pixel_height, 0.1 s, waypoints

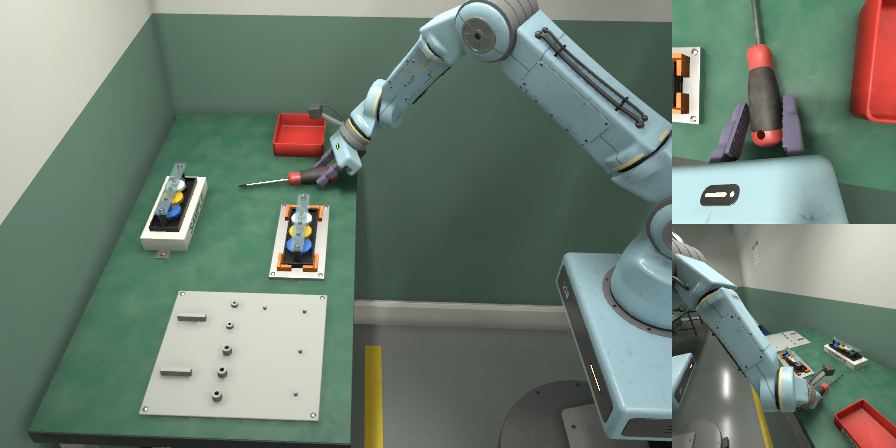R -33 726 1039, -70 70 -13, -18 0 98, 39. Base. Camera 741, 0 65 76, 100 0 0

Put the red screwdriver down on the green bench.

R319166016501500500500 B500500500
